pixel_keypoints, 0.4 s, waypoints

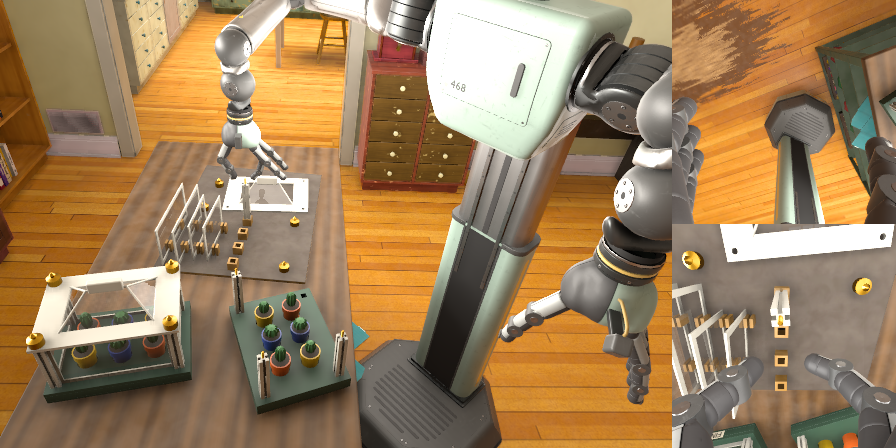R -233 -127 1209, -6 79 61, 100 3 7, 32, tips 0 -25 145, 23 102 129, 0 24 146, -23 101 131. L 290 160 589, -6 79 62, -91 -30 29, 126, tips 0 76 145, 23 -74 147, 0 -74 147, -23 -74 147. Base. Camera 847, 6 -79 -61

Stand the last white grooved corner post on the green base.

R406358525397420524420422523t500500499i500500500m500501500r500502498 L774591499 B500500500
